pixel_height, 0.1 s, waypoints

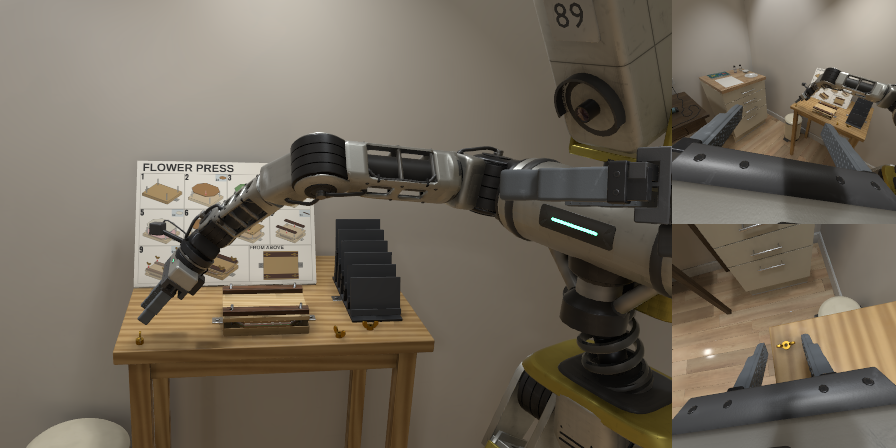R -324 509 1057, -62 77 -12, -20 0 98, 48. L 171 103 457, -74 20 64, 67 20 72, 110. Base. Camera 576, 2 29 96, 100 -5 0

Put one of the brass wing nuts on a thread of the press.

R146309066500500500500 L553189473 B500500500
